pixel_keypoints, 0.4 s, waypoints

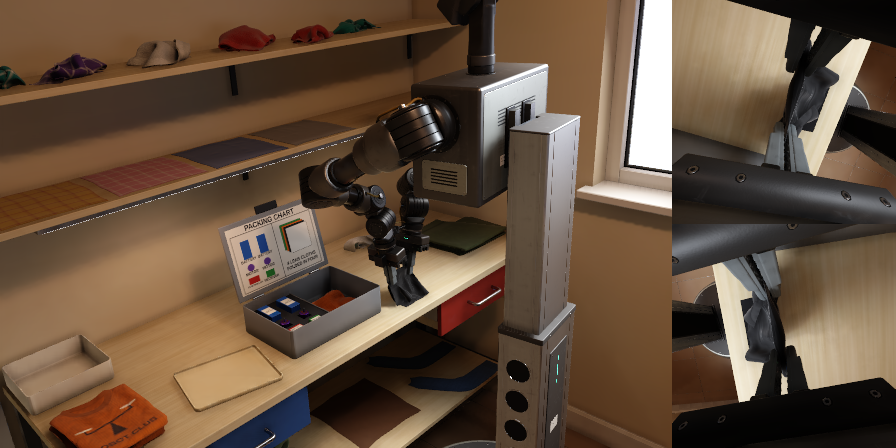R 228 146 2036, -8 98 20, -75 -19 63, 8. L 172 173 1979, 19 85 49, 75 19 -63, 3. Base. Camera 1746, -7 -93 -36

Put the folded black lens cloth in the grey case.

R572473473570530475565528473 L543493474554545473546541477
